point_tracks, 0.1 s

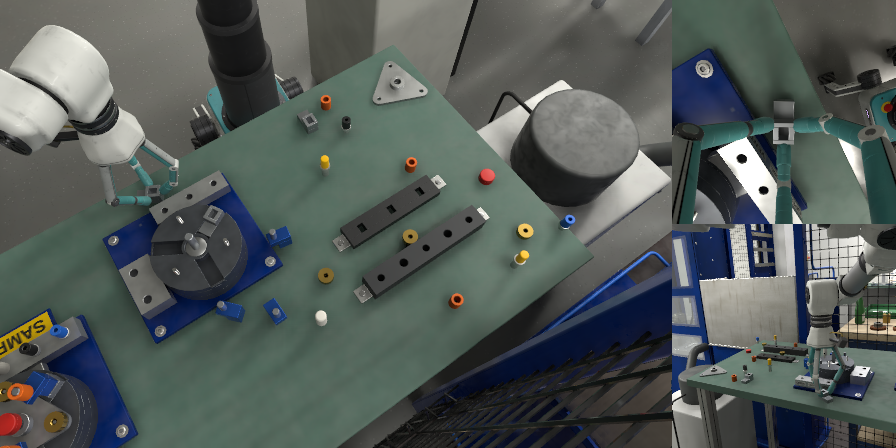R -309 -57 812, 0 40 92, 40 -84 37, 21, tips 0 -18 199, 14 9 199, -14 8 199. Base. Camera 742, -1 -41 -91
0: (122.2, 151.1, 0.702)
1: (144.6, 199.4, 0.805)
2: (157.9, 179.6, 0.820)
3: (0.000, -0.018, 0.199)
4: (0.014, 0.009, 0.199)
5: (-0.014, 0.008, 0.199)
base: (0.000, 0.000, 0.000)

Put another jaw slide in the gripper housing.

0: (117.8, 145.6, 0.688)
1: (143.7, 191.8, 0.793)
2: (152.4, 179.0, 0.802)
3: (0.000, -0.010, 0.196)
4: (0.003, 0.001, 0.195)
5: (-0.006, 0.004, 0.196)
